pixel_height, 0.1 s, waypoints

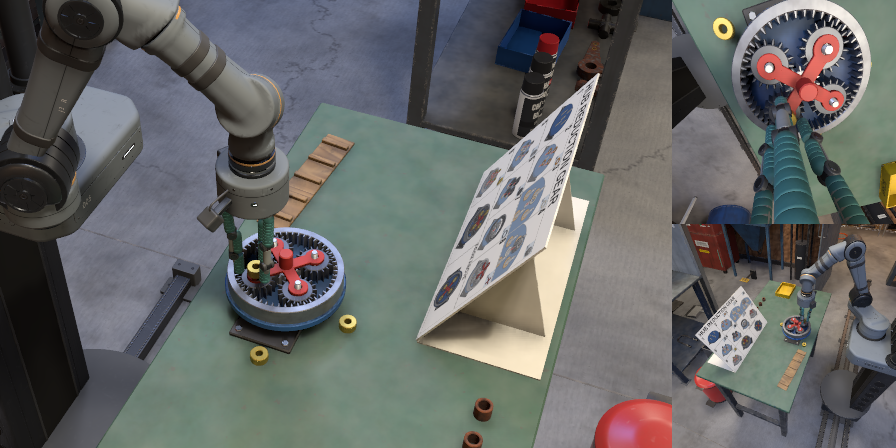R -86 1040 985, 0 100 0, 100 0 10, 34. Base. Camera 1135, 2 70 72, 100 -3 0

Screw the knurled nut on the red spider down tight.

R254263094500466500500 B500501500
